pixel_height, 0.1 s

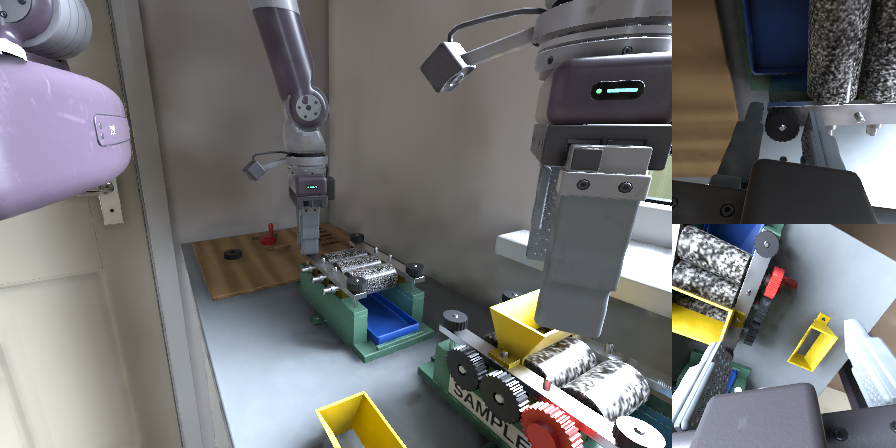R 146 93 203, 0 100 0, -44 0 -90, 94. L -50 199 555, -1 100 0, 26 0 -97, 34. Base. Camera 304, 0 28 96, 100 0 0

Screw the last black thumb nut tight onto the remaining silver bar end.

R556270211 L307241105500446500500 B500500500
